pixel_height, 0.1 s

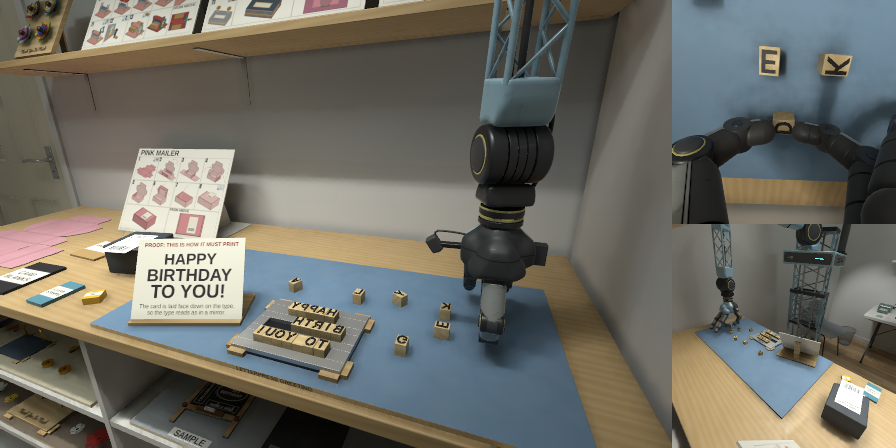R 233 342 476, 0 100 0, 37 0 93, 17, tips 0 -21 158, 30 121 160, 0 18 161, -30 125 157. Camera 374, -1 31 95, 100 3 0

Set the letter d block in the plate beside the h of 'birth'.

R486326032500500500498t500499499i500501499m500498498r500496504
